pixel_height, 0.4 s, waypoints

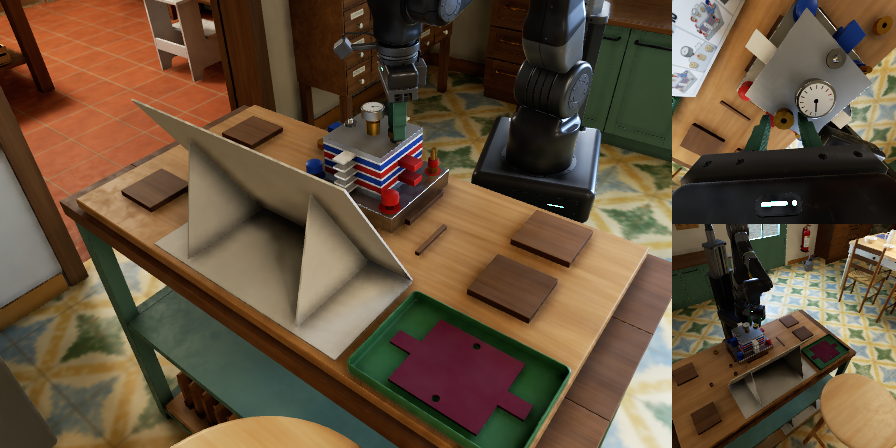R 78 470 858, 0 100 0, -9 0 100, 39. Base. Camera 645, -4 62 78, 100 6 0

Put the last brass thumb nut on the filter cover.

R392094229500491500511 B500500500
